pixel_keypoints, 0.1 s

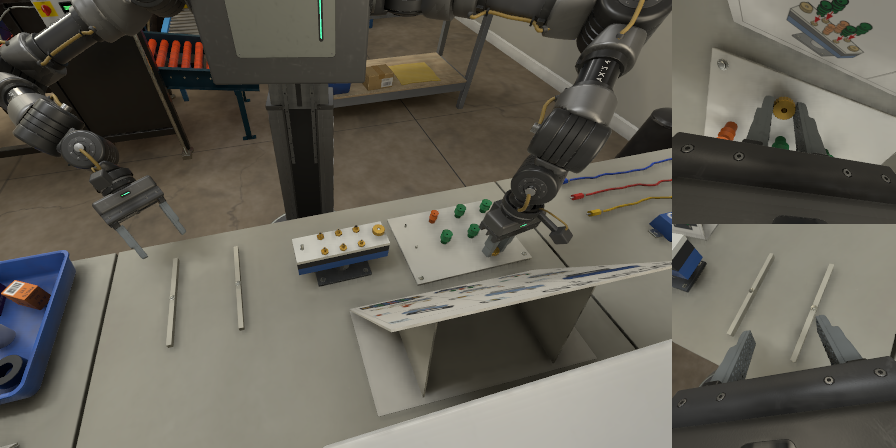R -351 34 644, 56 81 16, -69 56 -46, 72. L 352 54 712, 0 65 76, -93 29 -24, 25. Camera 1429, 0 -64 -76

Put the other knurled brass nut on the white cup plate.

R287450500 L669469466643528475650524467
